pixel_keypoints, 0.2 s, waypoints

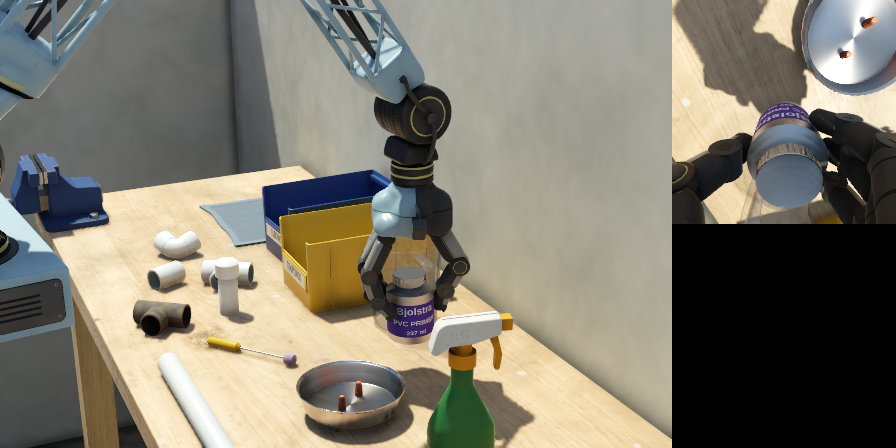R 109 105 1616, 2 94 34, -100 2 2, 60, tips 0 -40 175, 30 32 177, 0 43 178, -30 30 177. Camera 776, -2 -94 -34

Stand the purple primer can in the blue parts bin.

R572435492595553493550554491t500525492i500489497m500475495r500491498
